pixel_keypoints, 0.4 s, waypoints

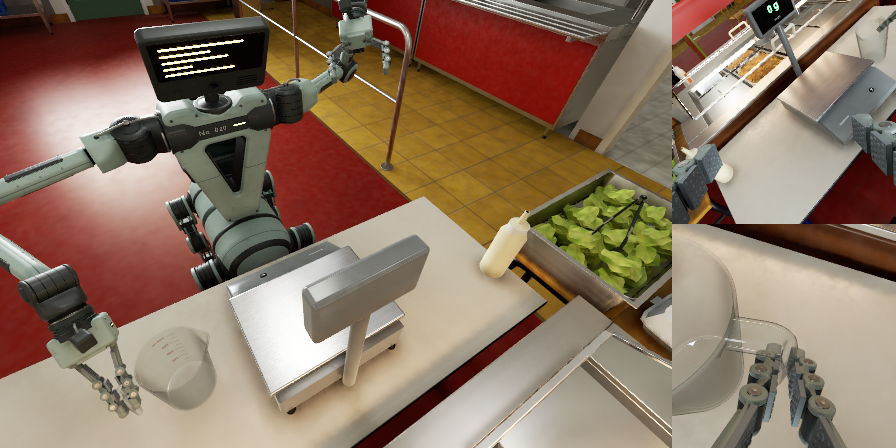R -376 320 583, 42 89 16, -78 45 -43, 9. L 59 -362 797, 5 95 -29, -98 10 16, 116. Camera 1460, 4 -69 -72

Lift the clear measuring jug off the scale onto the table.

R255682504305751511279778498 L520222500
